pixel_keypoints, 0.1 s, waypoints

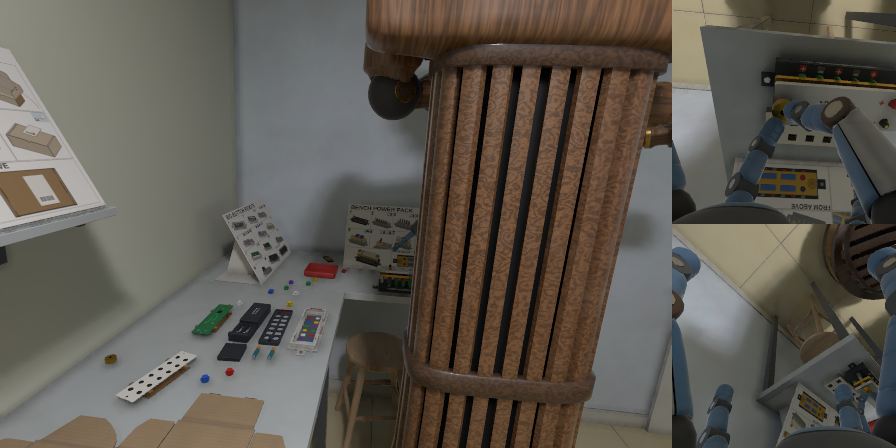R 740 12 1259, -4 97 22, -100 -6 8, 195, tips 0 -110 179, 109 0 179, 0 109 179, -109 0 179. L 337 144 1364, -4 97 23, -73 13 -67, 7, tips 0 13 179, 146 0 157, 0 -14 179, -146 0 157. Base. Camera 553, 4 -97 -23

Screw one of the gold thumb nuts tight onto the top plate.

R716453500742506500678501500r500500500 L591510500589556501588554499t500500500i501500500m500500500 B501500500
